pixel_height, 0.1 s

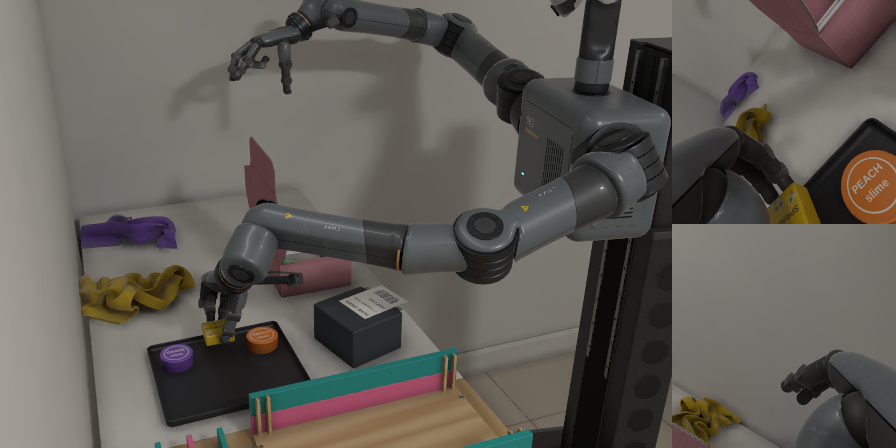R -160 356 1532, -23 92 -31, -88 -34 -33, 96, tips 17 -13 122, 29 106 123, 6 107 125, -13 40 67. L -204 681 1080, -24 97 -3, 36 6 -93, 46, tips 17 -14 124, 26 -76 125, 6 -77 125, -13 -40 60. Base. Camera 736, 0 41 91, 100 0 0

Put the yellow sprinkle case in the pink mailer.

R261080380t500500500i500500500m500500500r500500501 L222302098500500500486t501488499i499506499m500505499r500499497 B500500500
